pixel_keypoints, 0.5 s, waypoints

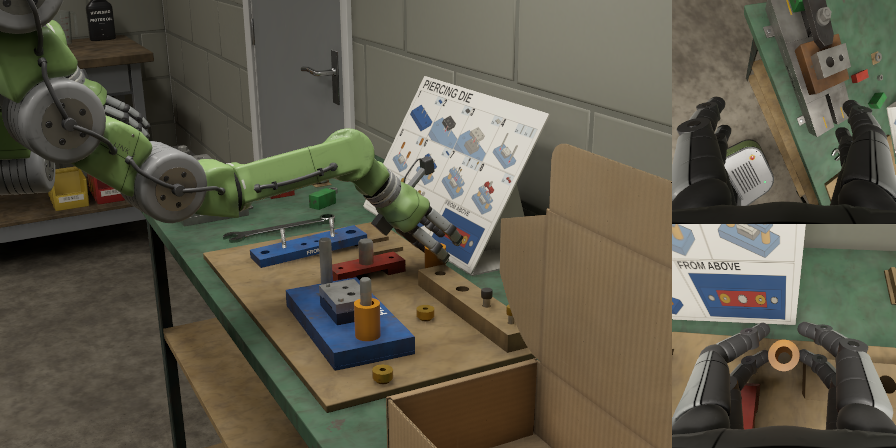R 176 33 1517, 63 55 55, 48 28 -83, 30, tips 18 -23 147, 18 23 147, -18 24 147, -18 -25 147. L -462 -169 1855, 36 68 64, 92 -35 -14, 126, tips 18 74 147, 18 -74 147, -18 -74 147, -18 74 147. Base. Camera 616, -4 -94 -34

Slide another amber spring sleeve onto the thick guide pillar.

R561468500597523495608532505t500506497i500489496m500487496r500512496 B500500500
